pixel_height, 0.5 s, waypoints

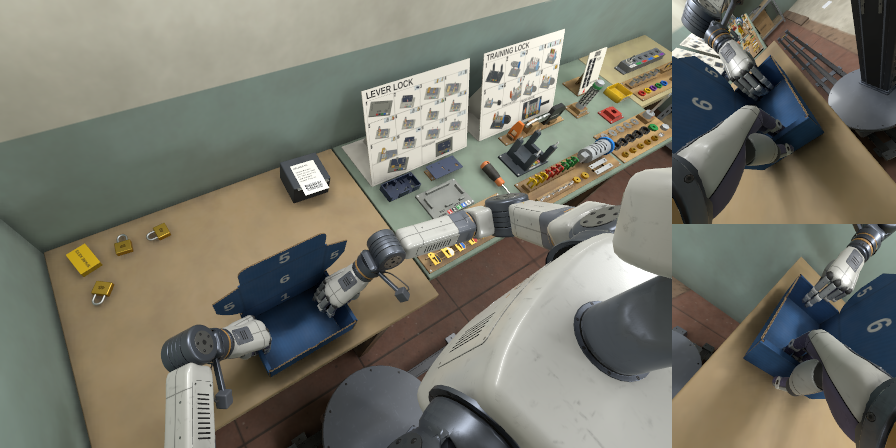R 117 912 321, -1 100 0, -85 0 -52, 27, tips 14 33 126, 23 75 128, 3 75 128, -13 72 123, -28 95 107. L -80 892 199, 0 100 2, -86 1 -52, 6, tips 17 -45 125, 25 -66 129, 9 -66 134, -9 -38 58, -21 -38 54. Base. Camera 934, 10 84 53, 99 -12 0

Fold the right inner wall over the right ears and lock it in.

R338305022500500500476t500501500i498479497m501480493r499481494l500500500 L253351038498499500494t501492497i499505499m499507498r500500500l500500501 B500500500
